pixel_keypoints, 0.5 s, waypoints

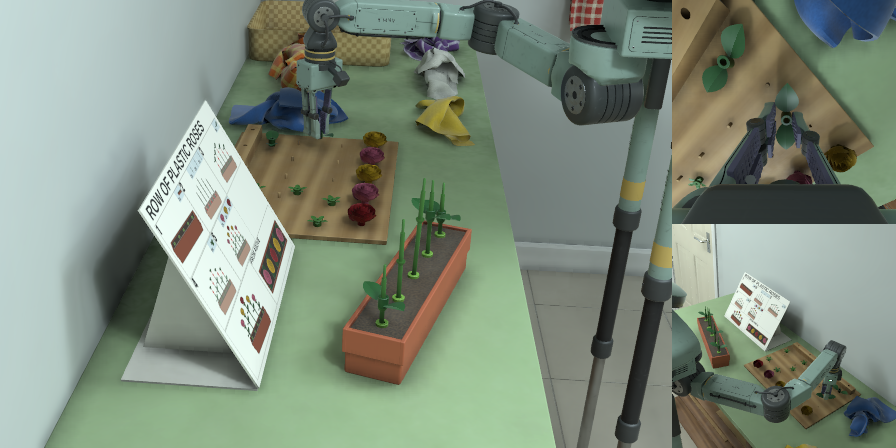R -38 -208 2101, -3 90 44, 77 -26 58, 21. Base. Camera 806, 3 -90 -44

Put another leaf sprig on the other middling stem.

R493270406485361409499356407 B500500500
